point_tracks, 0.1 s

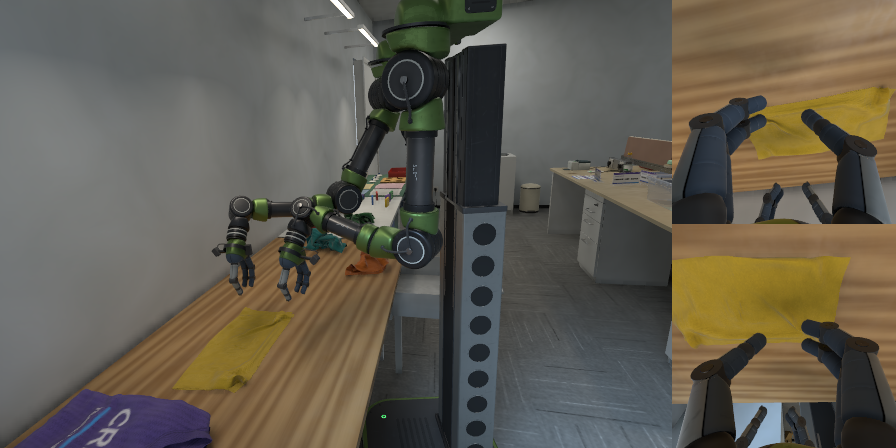R -285 192 1154, 11 96 25, 19 -27 94, 38, tips 0 -28 145, 12 27 147, -12 27 147. L -122 198 1092, 1 96 29, -51 25 -82, 38, tips 0 28 145, 12 -27 147, -12 -27 147. Base. Camera 1411, -6 -96 -27
0: (235.8, 248.3, 1.124)
1: (238.8, 289.1, 1.126)
2: (246.7, 281.0, 1.182)
3: (0.000, -0.028, 0.145)
4: (0.012, 0.027, 0.147)
5: (-0.012, 0.027, 0.147)
10: (291.5, 252.5, 1.058)
11: (287.2, 294.9, 1.068)
12: (299.3, 286.9, 1.116)
13: (0.000, 0.028, 0.145)
14: (0.012, -0.027, 0.147)
15: (-0.012, -0.027, 0.147)
base: (0.000, 0.000, 0.000)

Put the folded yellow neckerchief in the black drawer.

0: (236.1, 248.2, 1.124)
1: (239.0, 288.9, 1.127)
2: (246.9, 280.9, 1.182)
5: (-0.012, 0.027, 0.146)
10: (291.8, 252.2, 1.058)
11: (287.4, 294.7, 1.068)
12: (299.6, 286.7, 1.117)
14: (0.012, -0.028, 0.146)
base: (0.041, -0.005, 0.041)
